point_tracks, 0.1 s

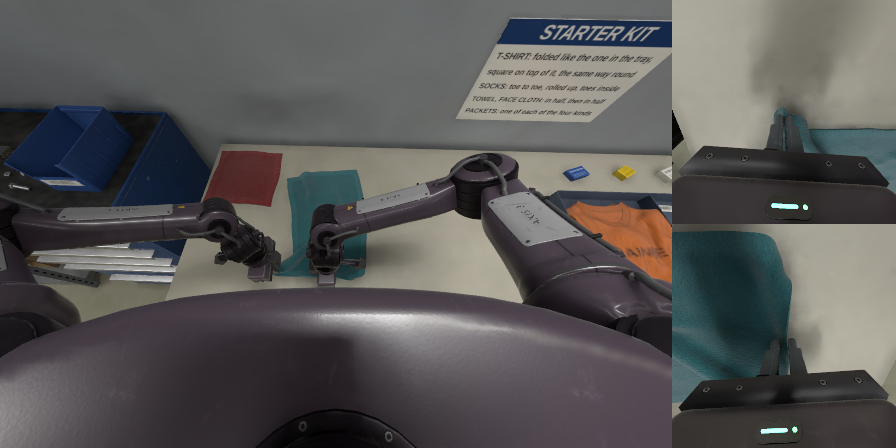R -32 158 694, -5 45 89, 3 89 -45, 12. L -182 135 676, 12 44 89, -3 -89 45, 3. Base. Head 0 63. Camera 716, 0 -45 -89
0: (325.3, 262.6, 0.587)
1: (324.8, 268.8, 0.701)
2: (324.8, 279.1, 0.687)
10: (257.5, 255.3, 0.570)
11: (274.9, 264.1, 0.681)
12: (274.2, 271.6, 0.671)
base: (0.000, 0.000, 0.000)
head: (-0.001, 1.100)

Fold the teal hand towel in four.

0: (325.1, 262.5, 0.587)
1: (324.5, 266.1, 0.705)
2: (324.6, 281.9, 0.683)
10: (257.7, 255.2, 0.569)
11: (275.1, 264.4, 0.681)
12: (274.4, 271.2, 0.671)
head: (0.001, 1.099)
